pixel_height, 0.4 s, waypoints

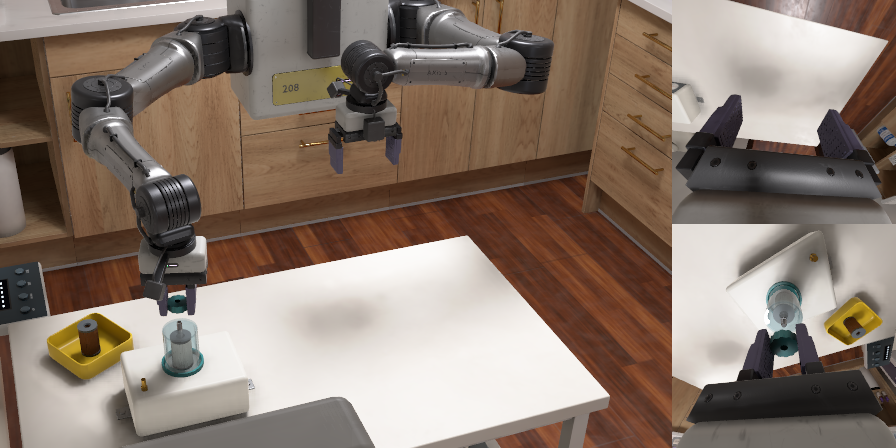R -229 870 1174, 0 100 1, -100 0 -7, 30. L 61 795 1500, 0 100 0, 94 0 35, 94. Camera 1064, 1 53 85, 100 -1 0

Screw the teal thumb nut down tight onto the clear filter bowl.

R177307185499501500490 L364158269
